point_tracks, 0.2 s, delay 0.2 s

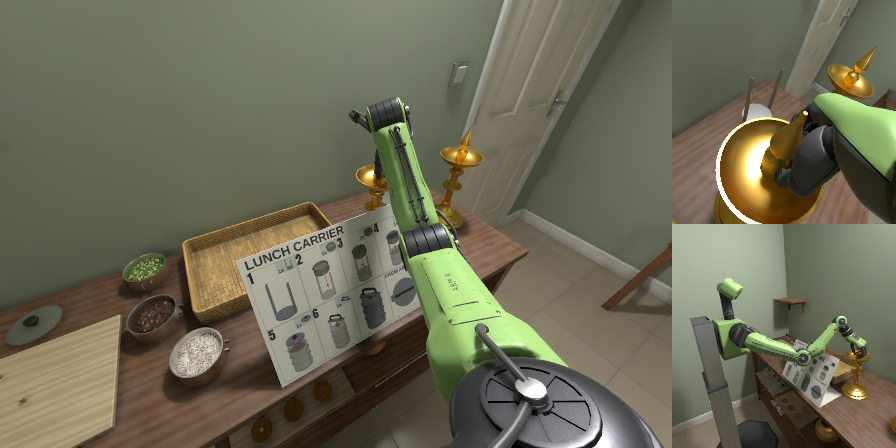R 129 -146 751, -19 66 73, 71 -42 57, 18, tips 10 32 122, 22 69 126, 4 61 124, -13 61 121. Base. Head -33 40. Camera 641, 0 -77 -64
0: (395.2, 134.2, 0.664)
1: (375.9, 174.2, 0.740)
2: (384.0, 170.1, 0.762)
3: (0.010, 0.032, 0.122)
4: (0.022, 0.069, 0.126)
5: (0.004, 0.061, 0.124)
6: (-0.013, 0.061, 0.121)
base: (0.000, 0.000, 0.000)
head: (-0.577, 0.699)

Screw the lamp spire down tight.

0: (396.0, 136.3, 0.659)
1: (376.3, 173.1, 0.746)
2: (381.5, 170.9, 0.757)
3: (0.026, 0.048, 0.117)
4: (0.020, 0.051, 0.120)
5: (0.004, 0.059, 0.123)
